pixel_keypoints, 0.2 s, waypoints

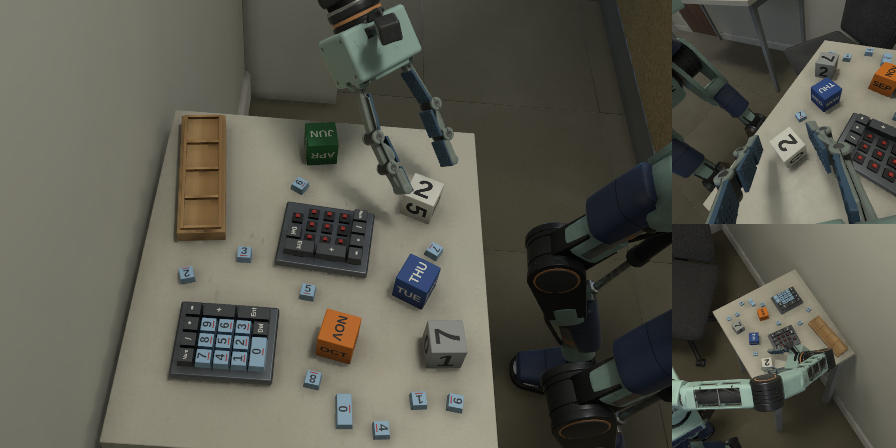R 103 -73 954, 42 88 23, -77 48 -43, 64. Camera 800, 6 -58 -81

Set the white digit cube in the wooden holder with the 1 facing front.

R555265511613390499556424505
